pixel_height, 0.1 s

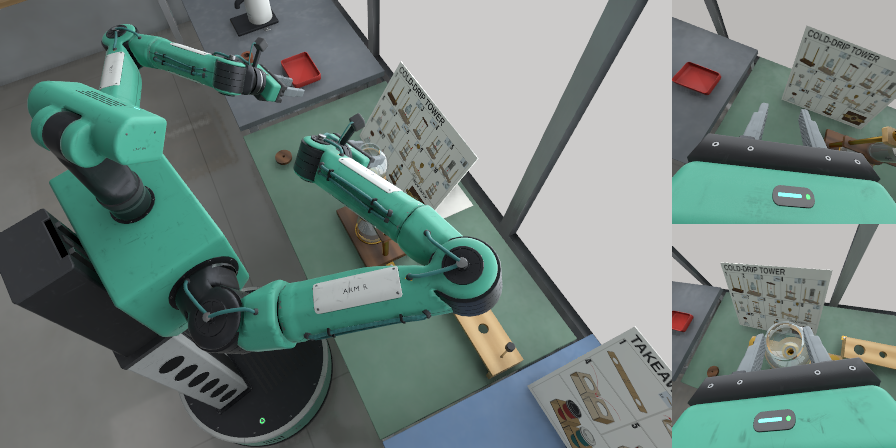R 10 820 652, 51 65 56, 73 2 -69, 55. L -188 865 928, 62 64 46, 60 -1 -80, 46. Base. Camera 1215, -7 87 49, 100 8 0

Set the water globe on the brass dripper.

R368152393500499500519 L292089339500500500536 B500500500
